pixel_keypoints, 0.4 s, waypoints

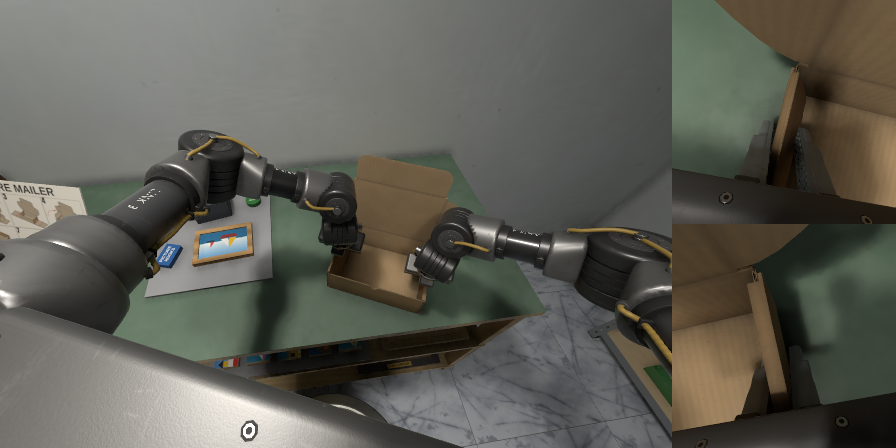R 245 136 774, 17 29 94, 95 22 -24, 12. L 20 59 799, 6 24 97, 96 26 -12, 22. Base. Head 15 52. Camera 1514, 0 -62 -79

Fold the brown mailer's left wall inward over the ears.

R591564510582571507590575509 L504517504510531505500526503 B500500500
